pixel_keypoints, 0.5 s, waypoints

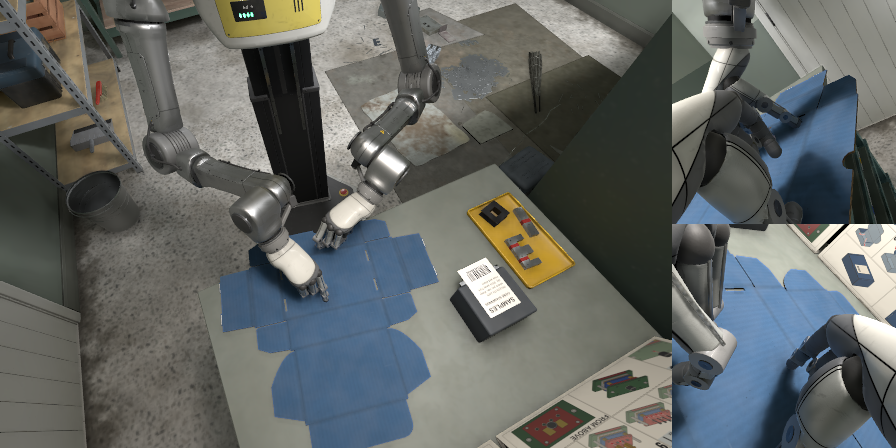R -65 137 795, 5 53 85, 70 59 -40, 72, tips 9 -11 133, 17 107 136, 7 47 80, -11 44 71. L -12 44 838, -22 68 70, 71 -38 60, 30, tips 14 -18 122, 16 -83 124, 7 -47 80, -11 -44 71. Base. Camera 766, -3 -51 -86

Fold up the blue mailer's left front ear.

R465553506461570502483601510t501508502i501493502m500500500r500500500 L526443436t501499500i500500499m500500500r500500500 B500500500
